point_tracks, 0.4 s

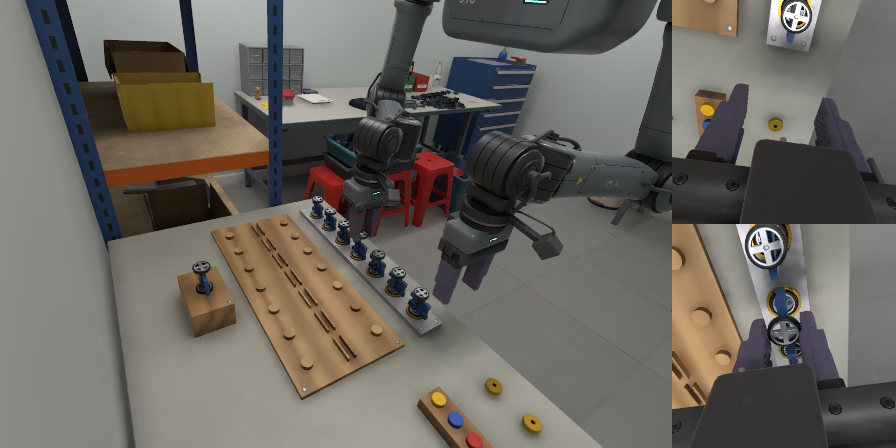R 56 17 753, -9 84 53, 85 -22 49, 28. L 194 99 552, -9 84 53, 84 -22 49, 60. Base. Camera 481, 9 -84 -53
0: (368.6, 181.0, 0.689)
1: (351.7, 233.4, 0.742)
2: (369.5, 228.4, 0.765)
10: (480.3, 221.7, 0.488)
11: (472.8, 277.9, 0.571)
12: (439.2, 293.0, 0.532)
base: (0.000, 0.000, 0.000)

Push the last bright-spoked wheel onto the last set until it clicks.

0: (368.5, 182.8, 0.692)
1: (356.8, 233.4, 0.751)
2: (364.2, 231.3, 0.761)
10: (480.2, 221.5, 0.488)
11: (472.7, 277.8, 0.571)
12: (439.1, 292.9, 0.532)
